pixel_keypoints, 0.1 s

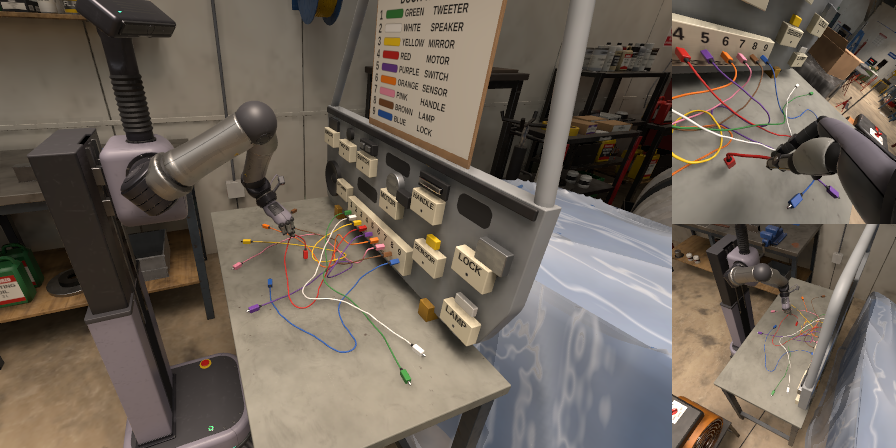R -140 29 1064, 20 75 63, 63 39 -67, 0, tips 14 34 106, 15 45 106, 5 38 53, -9 36 47. Base. Camera 673, 3 -88 -48

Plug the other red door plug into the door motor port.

R442474505452517505455522505t500517494i501482493m500500500r500500500 B500500500
